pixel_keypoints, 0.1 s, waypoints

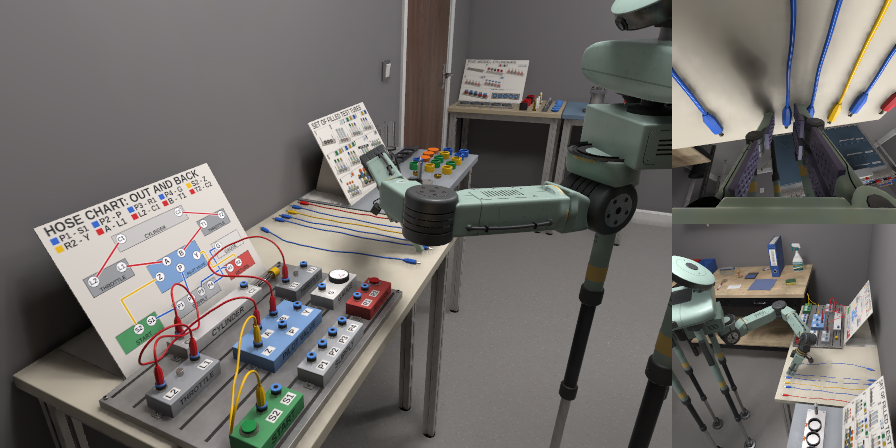R 222 47 1264, 49 82 29, 44 -52 73, 24. Base. Camera 579, -3 -92 -40

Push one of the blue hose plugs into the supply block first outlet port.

R562471501580534501585520501 B500500500
